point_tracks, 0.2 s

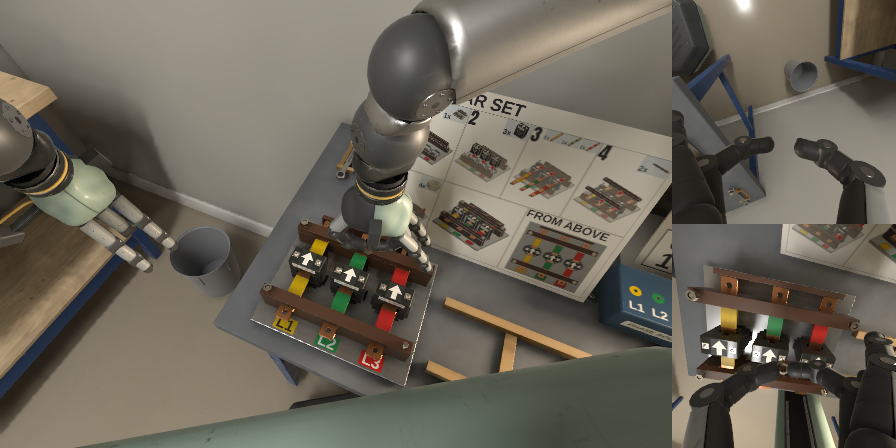R 52 38 524, -1 56 83, 99 11 -7, 7, tips 0 -14 129, 23 90 139, 0 11 130, -23 90 139. L -341 -18 516, -9 26 96, -74 -67 11, 19, tips 0 20 129, 23 -103 129, 0 -18 130, -23 -103 129. Base. Head -9 56. Camera 593, 0 -56 -83
0: (376.3, 199.9, 0.425)
1: (359.6, 245.9, 0.525)
2: (376.6, 247.9, 0.523)
3: (0.000, -0.014, 0.129)
4: (0.023, 0.090, 0.139)
5: (0.000, 0.011, 0.130)
6: (-0.023, 0.090, 0.139)
10: (62.6, 182.0, 0.401)
11: (108.0, 202.9, 0.518)
12: (124.8, 219.7, 0.514)
13: (0.000, 0.020, 0.129)
14: (0.023, -0.103, 0.129)
15: (0.000, -0.018, 0.130)
16: (-0.023, -0.103, 0.129)
base: (0.000, 0.000, 0.000)
head: (-0.156, 0.976)

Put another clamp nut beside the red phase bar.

0: (376.2, 199.9, 0.425)
1: (361.7, 246.2, 0.525)
2: (374.3, 247.7, 0.523)
3: (0.000, -0.012, 0.127)
5: (0.000, 0.008, 0.129)
10: (62.7, 181.9, 0.401)
11: (108.0, 202.8, 0.518)
12: (124.9, 219.7, 0.514)
13: (0.000, 0.019, 0.129)
14: (0.023, -0.102, 0.129)
15: (0.000, -0.017, 0.130)
16: (-0.023, -0.102, 0.129)
base: (0.000, 0.000, -0.003)
head: (-0.154, 0.976)
